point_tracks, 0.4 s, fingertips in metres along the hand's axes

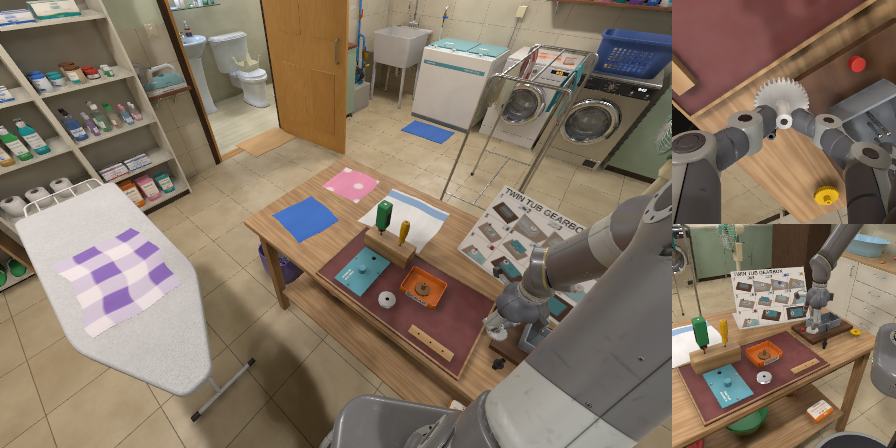R 463 282 768, 6 69 72, 97 -22 13, 9, tips 0 -18 175, 30 102 173, 0 15 177, -30 103 173. Base. Camera 1680, 0 -70 -72
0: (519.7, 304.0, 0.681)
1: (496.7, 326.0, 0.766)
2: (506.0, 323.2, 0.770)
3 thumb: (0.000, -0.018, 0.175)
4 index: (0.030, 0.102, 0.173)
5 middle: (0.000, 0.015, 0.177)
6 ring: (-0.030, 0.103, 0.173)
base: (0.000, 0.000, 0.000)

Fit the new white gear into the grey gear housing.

0: (566.3, 312.5, 0.650)
1: (538.5, 334.1, 0.735)
2: (545.0, 332.1, 0.738)
3 thumb: (0.000, -0.012, 0.173)
4 index: (0.030, 0.095, 0.176)
5 middle: (0.000, 0.005, 0.173)
6 ring: (-0.030, 0.095, 0.176)
